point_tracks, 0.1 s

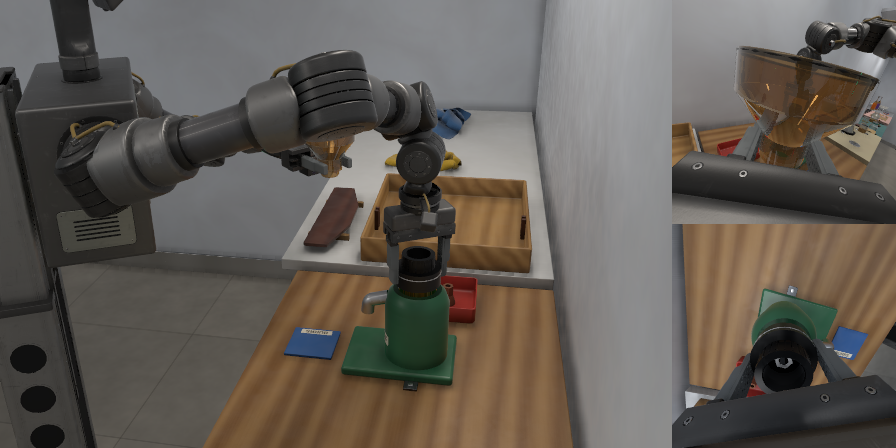R 140 82 1234, 2 91 42, -96 14 -25, 77. L -3 -120 1470, 59 32 -74, -81 26 -53, 50. Base. Camera 1553, -2 -91 -42
0: (418.8, 206.5, 1.184)
1: (443.0, 266.4, 1.246)
2: (390.3, 275.2, 1.222)
10: (301.1, 149.6, 1.559)
11: (319.6, 168.1, 1.451)
12: (347.5, 160.5, 1.489)
base: (0.000, 0.000, 0.000)

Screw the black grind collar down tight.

0: (418.5, 206.7, 1.183)
1: (442.1, 271.6, 1.229)
2: (391.8, 270.3, 1.238)
10: (301.1, 149.5, 1.559)
11: (321.7, 167.5, 1.454)
12: (345.5, 161.0, 1.486)
